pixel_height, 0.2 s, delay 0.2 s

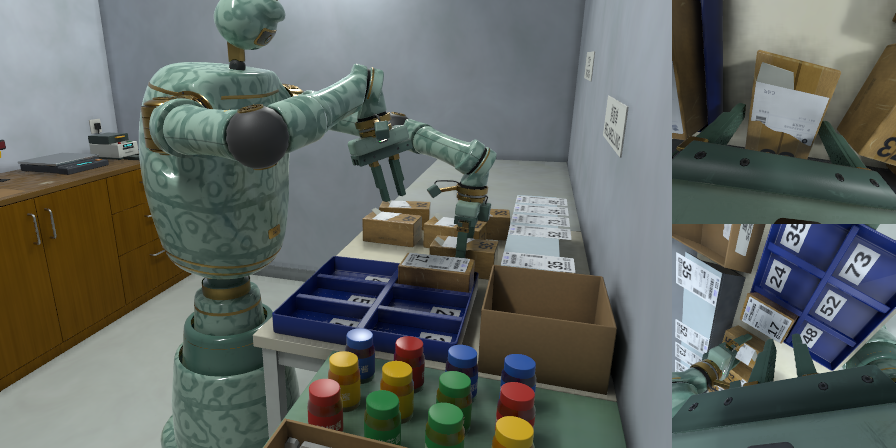R 106 246 992, 27 96 -3, -92 24 -32, 24. L 290 421 1138, -6 100 3, 39 0 92, 102. Base. Camera 475, -1 30 95, 100 2 0

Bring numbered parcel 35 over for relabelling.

R392192229 L464248053500500500476 B500500500
